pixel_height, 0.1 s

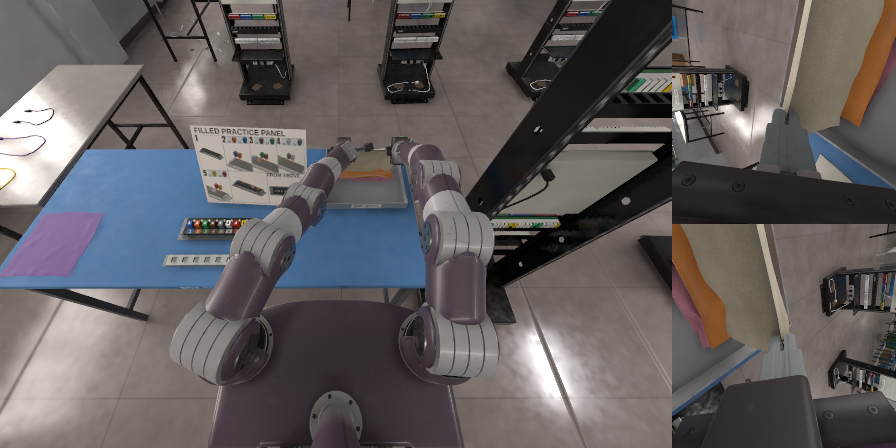R 223 688 756, -1 65 76, 0 -76 65, 2. L 25 682 751, -1 64 77, 0 77 -64, 2. Base. Camera 846, 0 86 52, 100 0 0

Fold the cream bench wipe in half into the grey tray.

R392151151498500500499 L342151156498500500499 B500500500
